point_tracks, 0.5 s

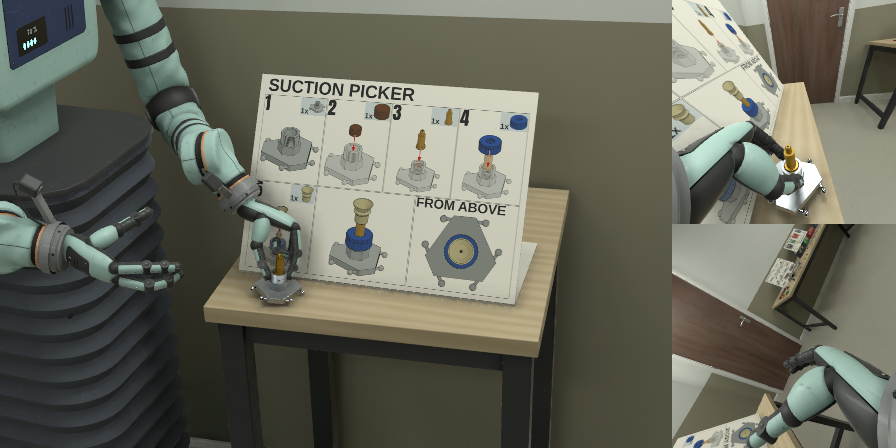R -219 22 1387, 90 -32 31, 44 71 -56, 81, tips 13 -10 103, 18 89 104, 3 90 105. L -82 70 1622, 5 99 -15, -99 3 -15, 10, tips 13 -22 104, 13 -53 105, 6 -38 53. Base. Camera 827, -5 -89 -45
0: (63.9, 272.5, 1.350)
1: (144.2, 212.2, 1.415)
2: (172.6, 270.3, 1.359)
3: (0.013, -0.010, 0.103)
4: (0.018, 0.089, 0.104)
5: (0.003, 0.090, 0.105)
10: (275.3, 190.1, 1.640)
11: (268.2, 271.8, 1.620)
12: (289.2, 271.1, 1.625)
13: (0.013, -0.022, 0.104)
14: (0.013, -0.053, 0.105)
15: (0.006, -0.038, 0.053)
base: (0.000, 0.000, 0.000)

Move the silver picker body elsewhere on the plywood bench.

0: (63.9, 272.5, 1.350)
1: (144.3, 212.1, 1.415)
2: (172.6, 270.2, 1.359)
10: (265.1, 194.2, 1.643)
11: (270.4, 275.6, 1.624)
12: (284.1, 273.6, 1.625)
13: (0.015, -0.042, 0.097)
14: (0.016, -0.033, 0.097)
